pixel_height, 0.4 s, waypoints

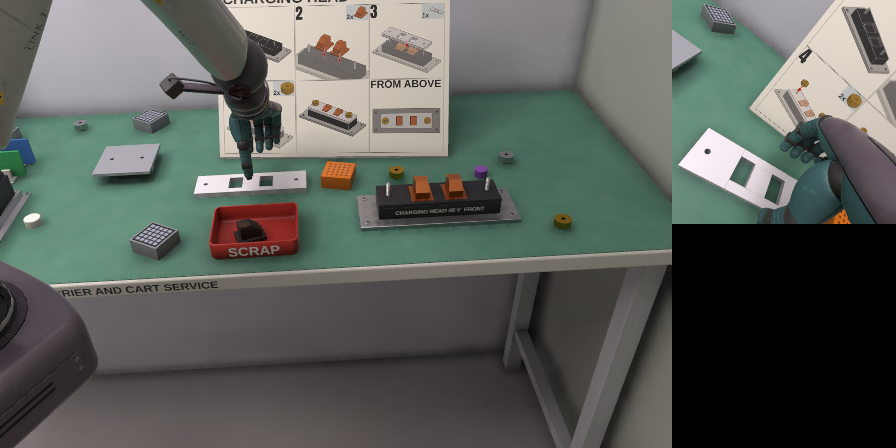R -161 513 894, -2 100 1, -2 -1 100, 67, tips 15 5 124, 21 88 126, 3 87 125, -13 88 122, -27 87 110. Base. Camera 572, -2 59 81, 100 4 0

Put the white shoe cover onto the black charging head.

R248179014501497501499t500501500i500500499m500500500r500500500l500503499 B500500500
